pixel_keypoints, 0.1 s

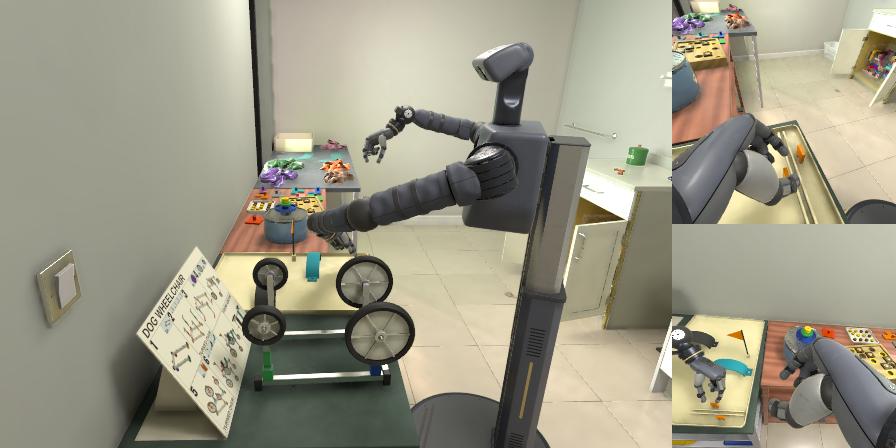R 143 -250 1703, -14 98 -16, -96 -10 24, 16, tips 15 25 125, 15 69 126, 6 43 74, -10 40 66, -22 39 60. L 64 98 1604, 60 75 30, 3 35 -94, 15, tips 15 -25 124, 15 -68 125, 7 -44 75, -10 -40 66, -21 -39 60. Base. Camera 1523, 1 -94 -35

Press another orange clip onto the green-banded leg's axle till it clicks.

R540359500539403501532402499t500500500i500500500m500499500r500500500l500500500 L497502500517540503516537497t500500500i500500500m500500500r500500500l500500501
